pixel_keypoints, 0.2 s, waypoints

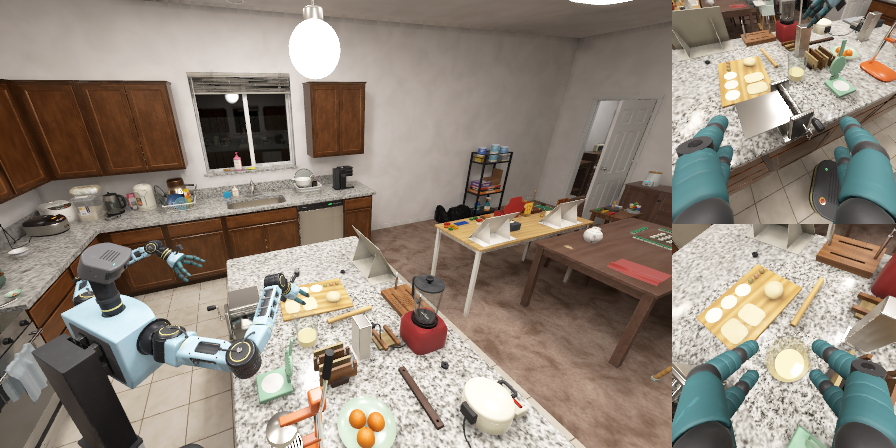R -169 332 1291, 33 46 83, 83 28 -48, 55, tips 19 -34 131, 19 37 132, -19 37 132, -19 -37 132. L -720 234 1423, 82 54 16, -8 40 -91, 112, tips 19 66 131, 19 -66 131, -19 -66 131, -19 66 131. Base. Camera 1127, -2 -92 -40

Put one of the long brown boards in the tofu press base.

R458608483467619475475628477t500512500i500489500m500489500r500511500 L337549500351578500365557500 B500500500
